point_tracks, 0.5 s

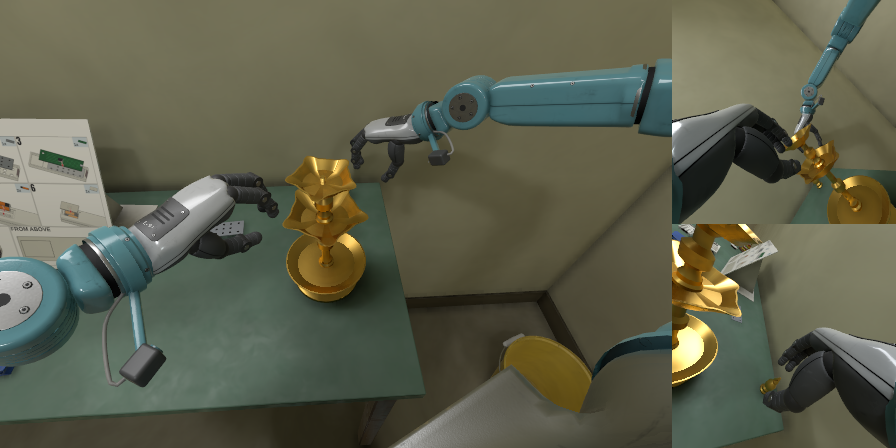R 72 -111 639, -17 58 80, -85 -50 18, 46, tips 15 16 124, 21 77 126, 4 78 126. L -94 -1 392, 42 10 90, -45 89 11, 23, tips 15 -28 124, 21 -66 125, 4 -66 125. Base. Head -28 49. Camera 572, 0 -66 -75
0: (389.1, 117.6, 0.543)
1: (385.5, 175.7, 0.633)
2: (356.8, 160.2, 0.645)
3: (0.015, 0.016, 0.124)
4: (0.021, 0.077, 0.126)
5: (0.004, 0.078, 0.126)
10: (172.3, 208.7, 0.284)
11: (251.2, 237.7, 0.394)
12: (265.9, 206.5, 0.390)
13: (0.015, -0.028, 0.124)
14: (0.021, -0.066, 0.125)
15: (0.004, -0.066, 0.125)
base: (0.000, 0.000, 0.000)
head: (-0.483, 0.851)

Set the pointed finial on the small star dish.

0: (347.0, 112.8, 0.636)
1: (355.3, 167.6, 0.712)
2: (334.6, 154.1, 0.743)
3: (0.015, 0.015, 0.124)
4: (0.022, 0.077, 0.125)
10: (174.3, 219.3, 0.277)
11: (244.6, 252.8, 0.389)
12: (260.9, 220.7, 0.389)
